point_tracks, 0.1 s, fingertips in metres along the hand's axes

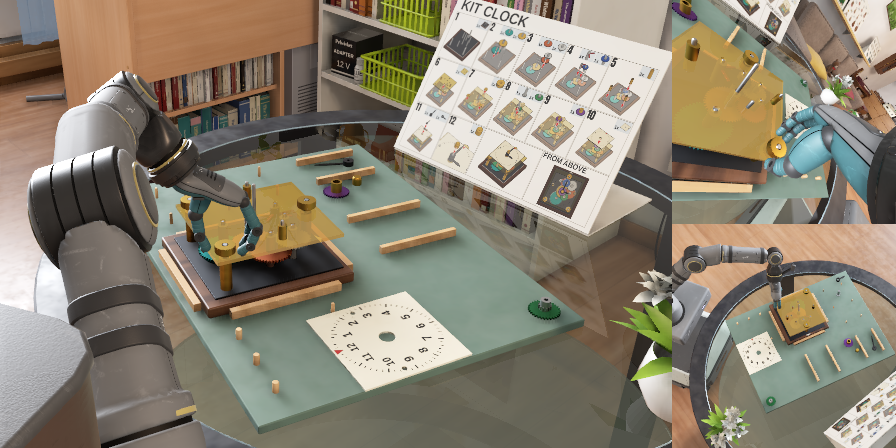R -141 25 1072, -3 87 49, 100 2 2, 34, tips 12 16 104, 20 63 105, 5 62 105. Base. Camera 649, 3 -87 -49
0: (219.4, 156.6, 1.013)
1: (202.0, 242.5, 1.072)
2: (244.5, 243.2, 1.073)
3 thumb: (0.012, 0.016, 0.104)
4 index: (0.020, 0.063, 0.105)
5 middle: (0.005, 0.062, 0.105)
base: (0.000, 0.000, 0.000)

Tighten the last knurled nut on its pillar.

0: (220.0, 157.1, 1.013)
1: (202.3, 244.6, 1.068)
2: (244.8, 241.6, 1.077)
4 index: (0.020, 0.062, 0.106)
